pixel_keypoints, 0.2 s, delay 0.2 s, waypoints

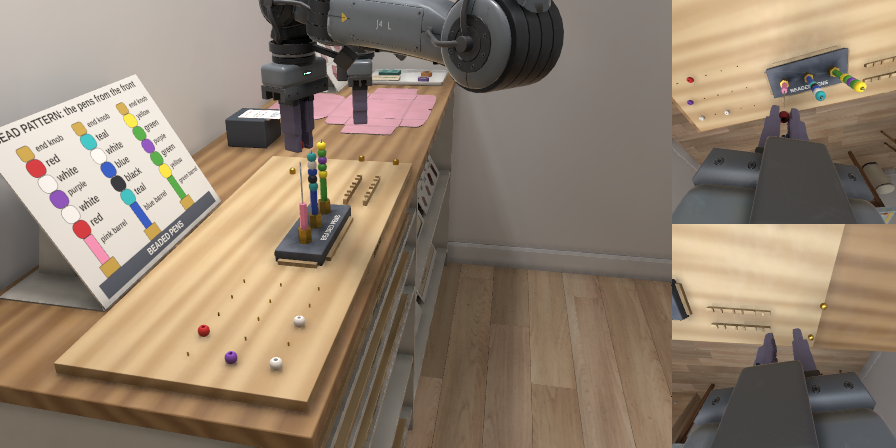R 51 -228 1317, 4 90 43, -1 -43 90, 26. L -57 -127 961, 3 90 42, 64 -35 69, 15. Base. Camera 502, -4 -91 -42

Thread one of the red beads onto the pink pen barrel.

R522253500523343500522335500 L457281511470392509456399512 B500500500
